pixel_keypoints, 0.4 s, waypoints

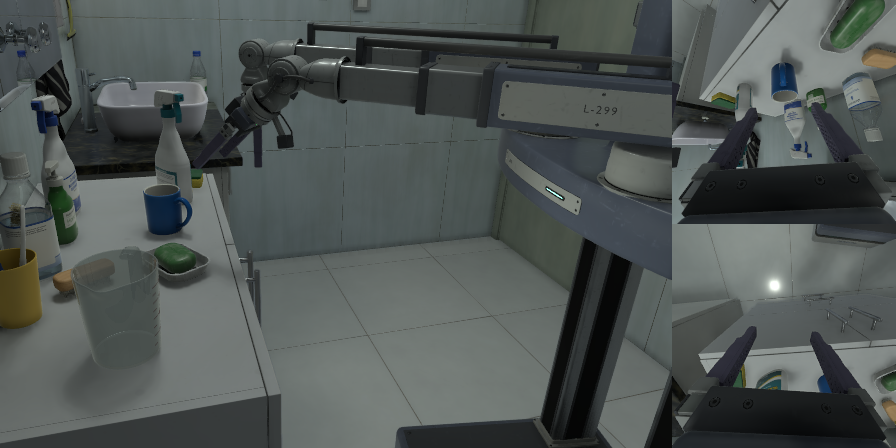R -187 -163 1316, -3 92 40, 12 40 -91, 80. L -242 -133 1074, -67 53 52, -38 36 -85, 80. Camera 1350, 3 -92 -40

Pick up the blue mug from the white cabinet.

R422379527 L414409534365472534393448531
